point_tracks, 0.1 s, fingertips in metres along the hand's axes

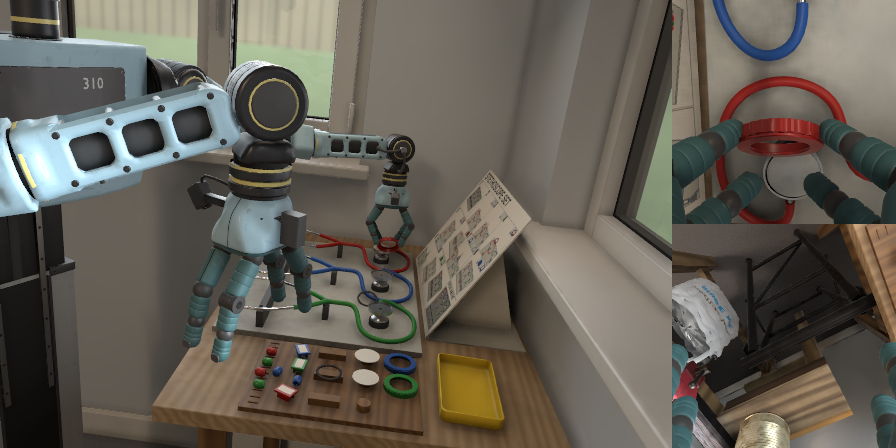R -86 95 577, -9 94 31, 54 -22 81, 112, tips 19 -66 131, 19 66 131, -19 66 131, -19 -66 131. L 127 35 1368, -9 97 22, -99 -10 2, 43, tips 19 28 131, 19 -31 131, -19 -22 129, -19 21 129. Base. Camera 522, 9 -95 -31
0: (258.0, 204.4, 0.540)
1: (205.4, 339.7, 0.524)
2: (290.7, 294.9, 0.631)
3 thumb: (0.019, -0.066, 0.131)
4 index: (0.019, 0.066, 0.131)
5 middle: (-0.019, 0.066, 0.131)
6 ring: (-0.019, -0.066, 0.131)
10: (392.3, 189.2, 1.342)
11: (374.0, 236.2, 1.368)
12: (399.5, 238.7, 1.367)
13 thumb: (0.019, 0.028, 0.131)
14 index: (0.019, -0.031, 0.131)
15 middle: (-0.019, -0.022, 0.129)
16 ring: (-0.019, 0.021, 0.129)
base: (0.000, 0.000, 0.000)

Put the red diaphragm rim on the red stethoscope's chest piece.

0: (259.2, 203.1, 0.542)
1: (206.9, 337.8, 0.526)
2: (291.7, 293.6, 0.633)
10: (389.0, 191.1, 1.356)
11: (371.8, 236.1, 1.394)
12: (394.0, 239.0, 1.389)
13 thumb: (0.018, 0.027, 0.131)
14 index: (0.019, -0.024, 0.130)
15 middle: (-0.019, -0.025, 0.130)
16 ring: (-0.019, 0.025, 0.130)
base: (0.000, 0.000, 0.001)
